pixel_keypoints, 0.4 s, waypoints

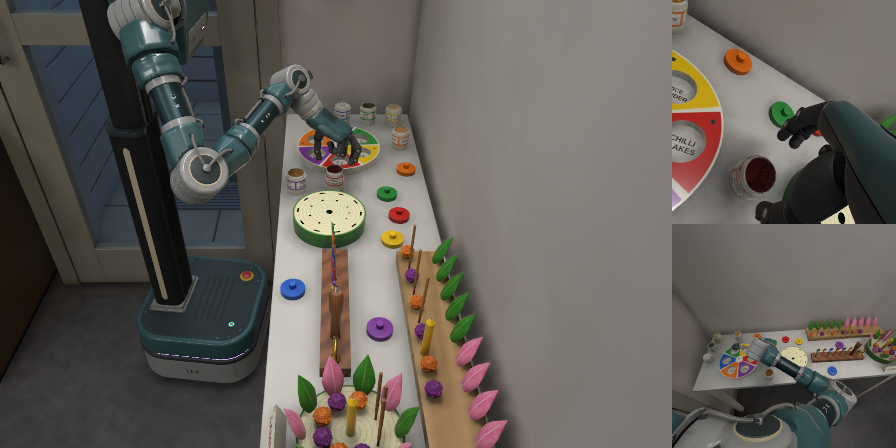R -2 -167 1364, -2 77 64, 99 11 -11, 66, tips 15 6 124, 24 87 126, 6 87 125, -10 40 66, -22 39 60. Base. Camera 841, 2 -77 -64

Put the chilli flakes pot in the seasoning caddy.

R499353520484412518511417520t500508500i500492500m500491500r500500500l500500500 B500499500
